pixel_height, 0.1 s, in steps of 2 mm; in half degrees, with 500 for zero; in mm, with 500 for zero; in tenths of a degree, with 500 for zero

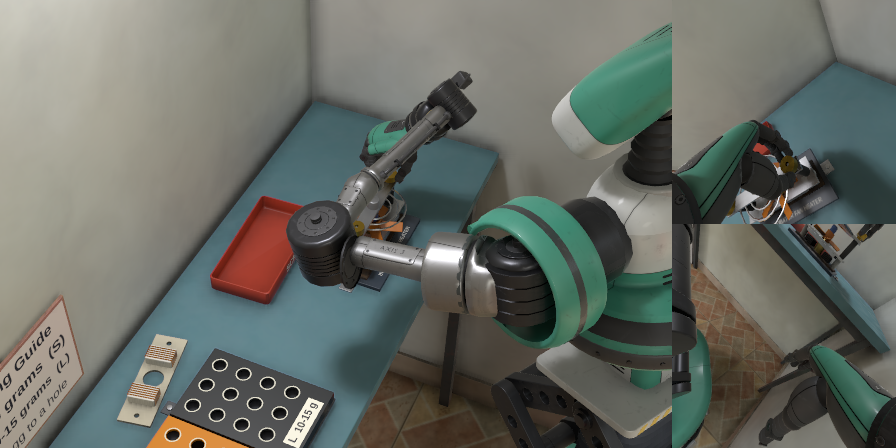R 466 1430 1321, 0 100 1, -99 0 17, 96, tips 15 -12 123, 21 106 124, 4 106 125, -12 107 122, -28 104 102. L 94 1205 1360, 0 100 0, 90 0 -43, 19, tips 13 -29 124, 24 -63 126, 6 -63 125, -10 -43 56, -22 -42 51. Base. Camera 2123, 0 70 71, 100 0 0

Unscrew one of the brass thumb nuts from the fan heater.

R585276347t500500500m500500500r500500500l500500500 L389171459500488500502t500502500i500499500m500499500r500500500l500500500 B500500500
